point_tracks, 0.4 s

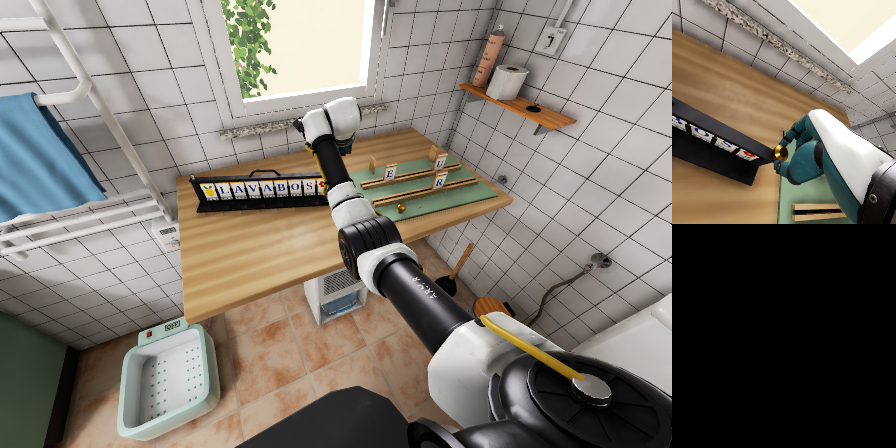R -7 -178 796, -2 70 71, -4 -71 70, 10, tips 11 29 124, 16 62 125, 6 45 63, -10 43 56, -22 41 51. Base. Camera 570, 2 -70 -72
0: (333.4, 126.9, 0.710)
1: (332.8, 167.5, 0.785)
2: (332.5, 162.0, 0.806)
3: (0.011, 0.029, 0.124)
4: (0.016, 0.062, 0.125)
5: (0.006, 0.045, 0.063)
6: (-0.010, 0.043, 0.056)
7: (-0.022, 0.041, 0.051)
base: (0.000, 0.000, 0.000)

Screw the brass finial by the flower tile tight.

0: (333.4, 127.1, 0.710)
1: (332.8, 166.7, 0.789)
2: (332.9, 163.0, 0.803)
3: (0.025, 0.061, 0.111)
4: (0.020, 0.035, 0.112)
7: (-0.021, 0.041, 0.051)
